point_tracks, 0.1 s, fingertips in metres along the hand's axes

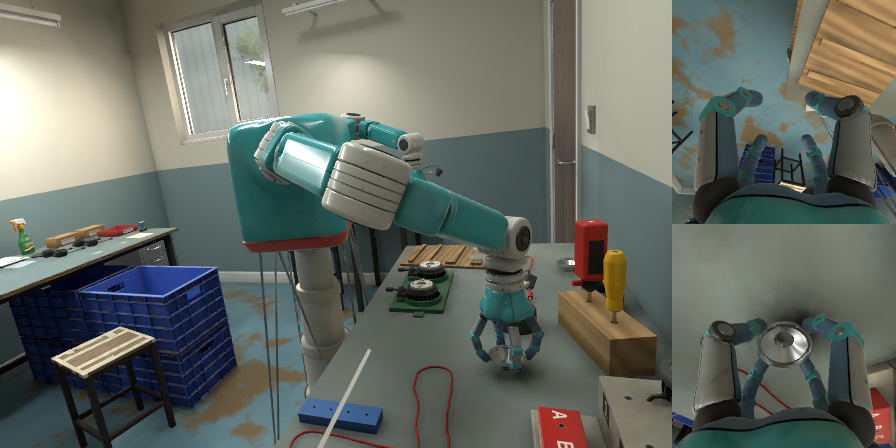R 299 227 725, 12 97 21, -9 22 -97, 56, tips 0 -34 123, 34 0 123, 0 35 123, -35 0 123. L 283 -70 1473, 12 97 23, 56 12 -82, 64, tips 0 39 123, 39 0 123, 0 -38 123, -39 0 123. Base. Camera 453, -13 -97 -23
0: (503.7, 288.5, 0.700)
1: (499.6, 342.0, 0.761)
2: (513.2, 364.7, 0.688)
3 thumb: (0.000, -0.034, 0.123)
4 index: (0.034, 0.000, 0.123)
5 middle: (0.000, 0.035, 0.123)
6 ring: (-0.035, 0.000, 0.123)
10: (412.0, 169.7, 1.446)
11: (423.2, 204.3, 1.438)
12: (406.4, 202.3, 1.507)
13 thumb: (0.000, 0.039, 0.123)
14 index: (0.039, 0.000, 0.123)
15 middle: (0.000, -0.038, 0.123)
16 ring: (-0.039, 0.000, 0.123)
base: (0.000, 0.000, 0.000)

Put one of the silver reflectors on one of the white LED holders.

0: (496.2, 271.9, 0.718)
1: (493.8, 327.8, 0.771)
2: (505.8, 343.7, 0.712)
3 thumb: (0.000, -0.028, 0.122)
4 index: (0.024, 0.000, 0.121)
5 middle: (0.000, 0.025, 0.121)
6 ring: (-0.025, 0.000, 0.121)
10: (411.9, 169.6, 1.446)
11: (423.2, 204.3, 1.438)
12: (406.3, 202.3, 1.507)
13 thumb: (0.000, 0.038, 0.123)
16 ring: (-0.040, 0.000, 0.123)
